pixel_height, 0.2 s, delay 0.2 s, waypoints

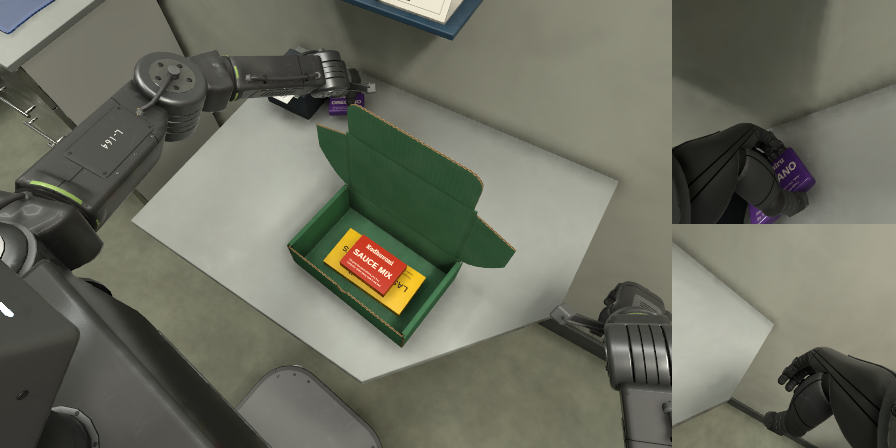R 334 633 164, 3 100 4, 67 -6 74, 35, tips 12 16 105, 17 63 105, 3 63 105, -10 64 102, -23 65 91. L -19 729 684, 12 99 -2, -14 0 -99, 47, tips 14 -10 104, 18 -70 105, 3 -69 105, -11 -69 102, -24 -66 92. Base. Camera 751, -7 89 46, 100 8 0

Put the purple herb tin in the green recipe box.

R604314117500500500499t500501500m500500500r500499500l500500500 L352086092500502500486t498479496i500510499m500506499r500503500l501501500 B500500500
